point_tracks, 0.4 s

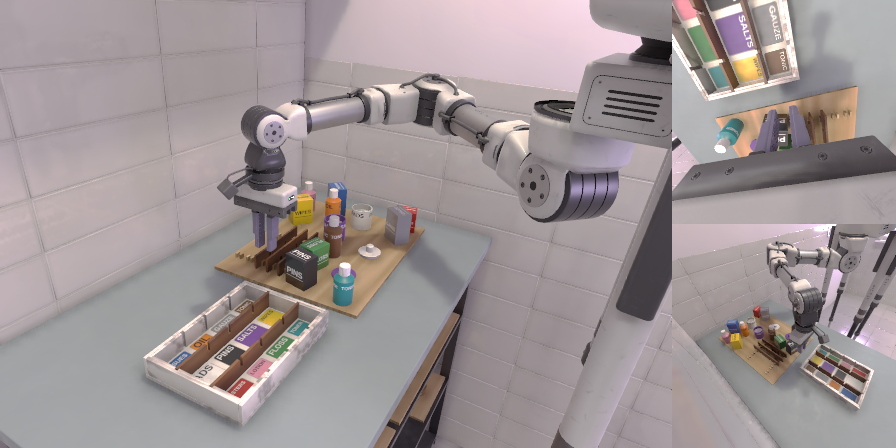R -135 35 896, -6 90 44, -89 -25 39, 16. Base. Camera 562, 6 -90 -44
0: (264.3, 182.9, 0.843)
1: (272.7, 243.7, 0.889)
2: (257.1, 238.7, 0.903)
base: (0.000, 0.000, 0.000)

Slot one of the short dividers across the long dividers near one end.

0: (283.0, 182.5, 0.930)
1: (289.8, 237.8, 0.976)
2: (275.3, 233.4, 0.990)
